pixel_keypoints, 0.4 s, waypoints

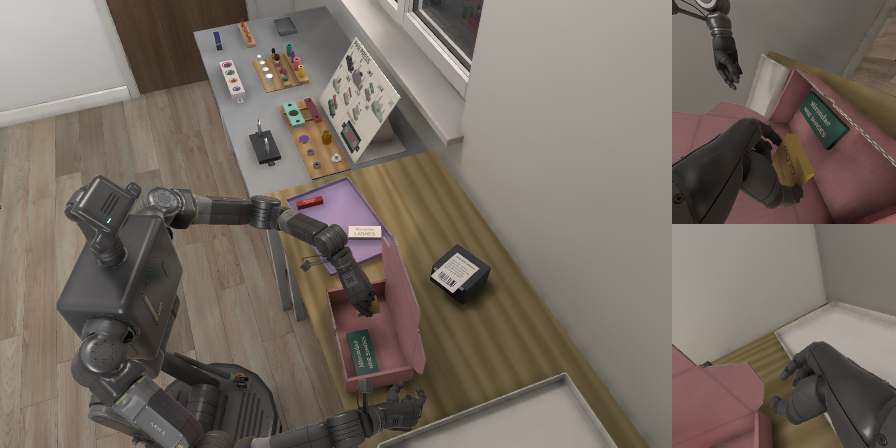R 178 397 1260, 29 -25 92, 95 23 -23, 14, tips 15 26 124, 15 67 125, 7 43 74, -10 40 66, -22 39 59. L 87 226 1498, 48 50 73, -20 -74 64, 41, tips 15 -9 124, 15 -83 126, 7 -45 62, -10 -42 56, -22 -42 51. Base. Camera 2304, -2 -65 -76

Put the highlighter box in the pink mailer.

R564788500564740500580748499t499500500i500500500m500500500r500500500l500500500 L530635464547649463550670469t501485499i501515499m500501501r500500501l501500501 B500500500
